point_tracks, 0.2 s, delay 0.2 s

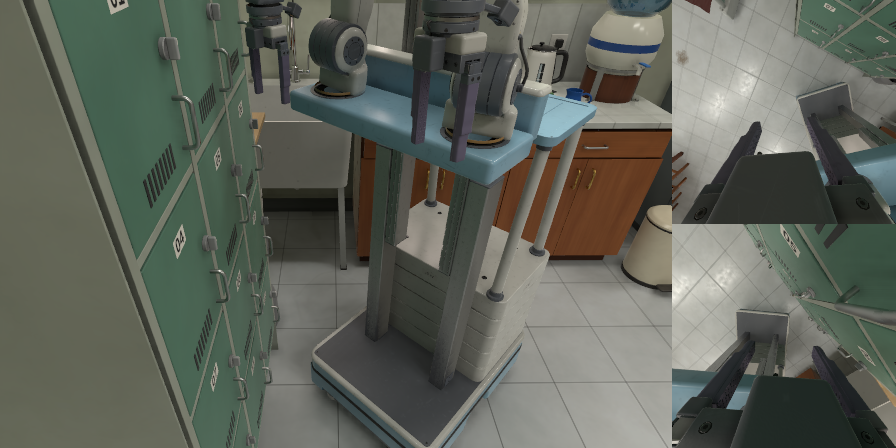R -138 -282 936, 0 82 58, -72 -41 57, 80. L 134 -108 578, 2 85 53, -53 -44 72, 64. Camera 1571, 0 -82 -58
0: (265.6, 31.9, 0.867)
1: (285.8, 97.3, 0.908)
2: (256.4, 86.4, 0.965)
10: (447.1, 45.4, 0.515)
11: (415.1, 132.5, 0.609)
12: (459.7, 151.9, 0.548)

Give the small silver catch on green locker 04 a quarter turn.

0: (265.6, 31.9, 0.867)
1: (285.8, 97.3, 0.908)
2: (256.4, 86.3, 0.965)
10: (379.8, 105.5, 0.576)
11: (359.6, 182.7, 0.656)
12: (378.0, 200.7, 0.589)
